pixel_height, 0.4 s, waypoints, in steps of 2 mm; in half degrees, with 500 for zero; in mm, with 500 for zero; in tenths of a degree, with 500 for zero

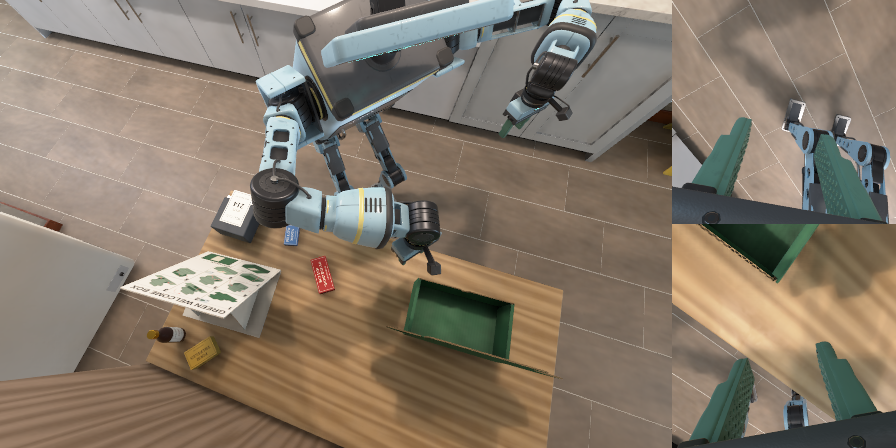R 145 820 211, 4 100 -8, -84 -1 -54, 50. L 468 797 585, -1 100 -1, -88 -1 -48, 50. Base. Camera 1771, -7 94 35, 100 7 0

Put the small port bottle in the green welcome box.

R411254475 L511128487500500500500 B481449553
